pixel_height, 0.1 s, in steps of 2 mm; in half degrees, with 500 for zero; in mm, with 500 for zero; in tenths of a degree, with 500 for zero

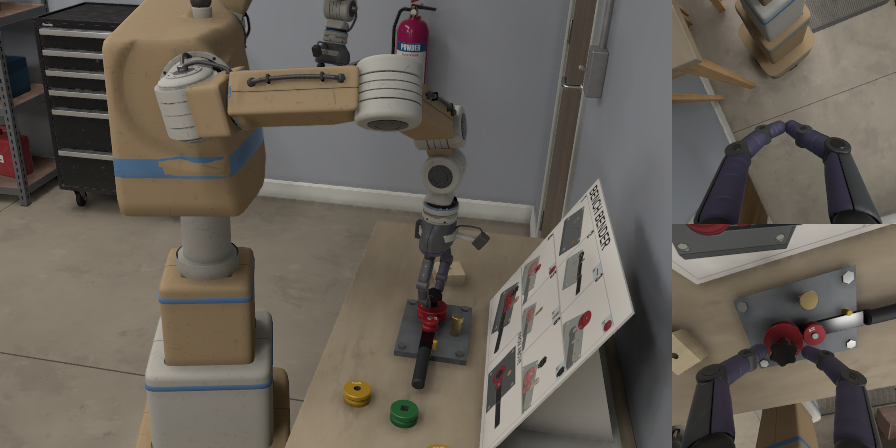R 181 675 1122, -1 100 0, -50 0 -87, 40, tips 0 -28 146, 0 28 146. L -17 534 1811, -14 97 -21, -86 -1 52, 0, tips 0 8 145, 0 -5 146. Base. Camera 1599, 1 43 90, 100 -1 0

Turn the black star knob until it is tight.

R432292462501446499501t500500500i500500500 L325102533500500500500t500498499i500503498 B500500500
